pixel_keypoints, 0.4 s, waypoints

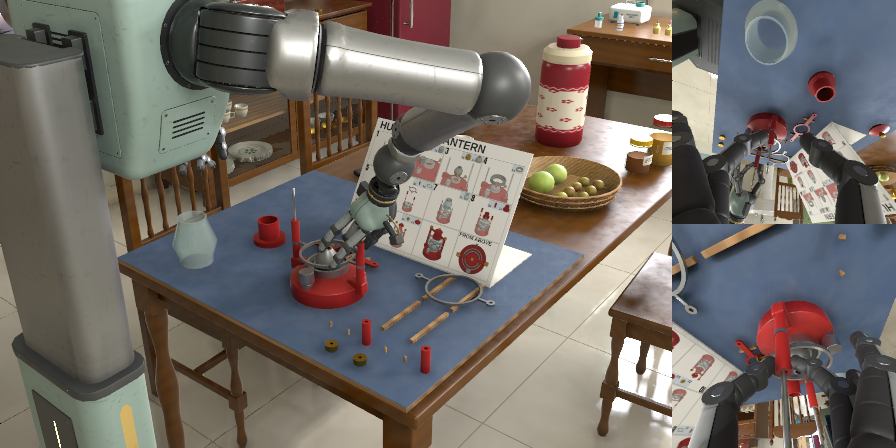R 49 43 1523, -24 65 72, -83 24 -50, 11, tips 0 -16 144, 23 78 145, 0 13 146, -23 78 145. L -267 -149 1664, 38 88 29, 35 -42 84, 33, tips 0 27 145, 23 -101 131, 0 -25 146, -23 -99 132. Base. Camera 863, -3 -90 -44

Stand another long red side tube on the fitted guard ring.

R539471500530527501516534499t500499500i500500499m500501500r500500500 L357325500385394498375404502t500500500i500498498m500500500r500497497 B500500500
